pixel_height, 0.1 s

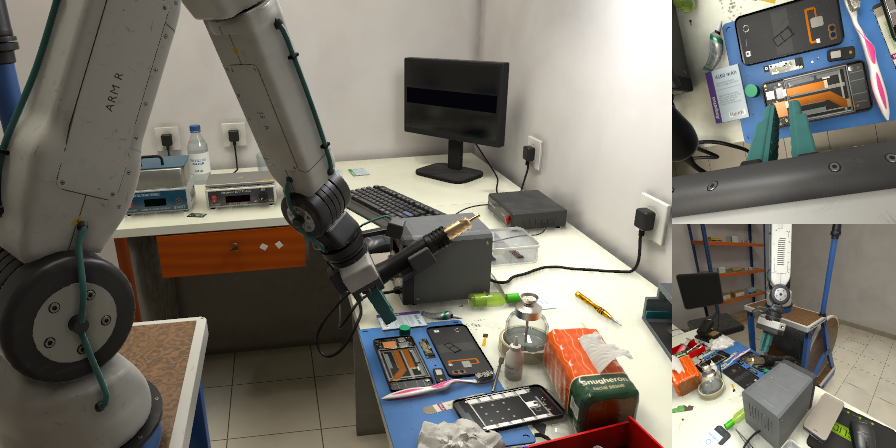R 62 469 830, 46 89 10, 13 4 -99, 12. Camera 547, -1 35 93, 100 4 0

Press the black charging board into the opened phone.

R387315074496499498500
